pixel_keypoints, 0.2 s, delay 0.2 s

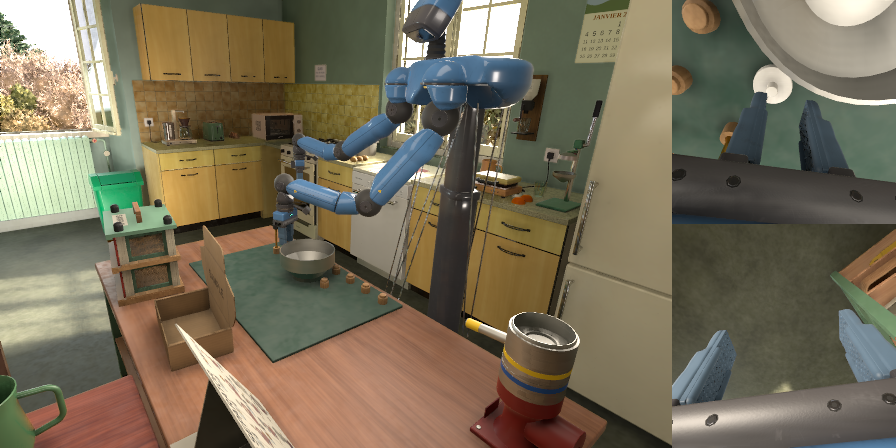R -199 -233 2135, -2 94 34, 14 33 -93, 94. L -192 63 1499, -1 94 33, -49 28 -83, 32. Base. Camera 1453, 2 -94 -34

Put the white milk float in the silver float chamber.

R463403500 L450492519446538519454532519 B500500500
